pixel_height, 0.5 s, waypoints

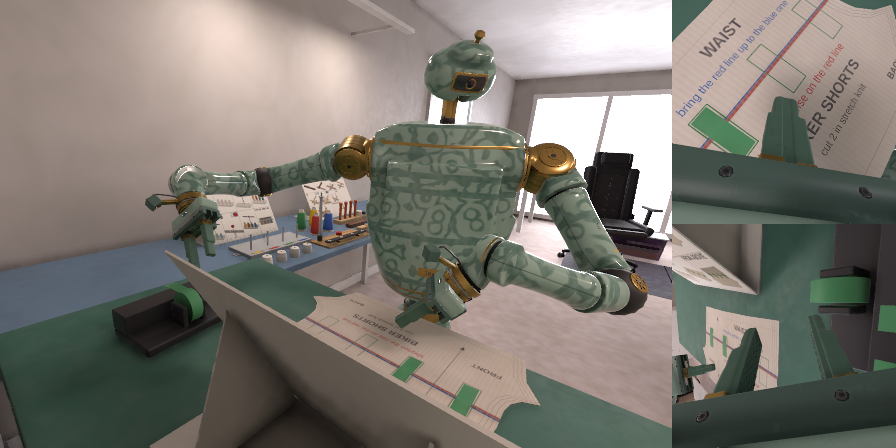R -273 255 654, 38 66 -65, -73 64 22, 44. L 147 337 574, -68 71 19, 26 0 97, 0. Base. Camera 404, 1 25 97, 100 -5 0

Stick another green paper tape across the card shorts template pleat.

R177262101503531510500 L402319067500500500501 B500500500
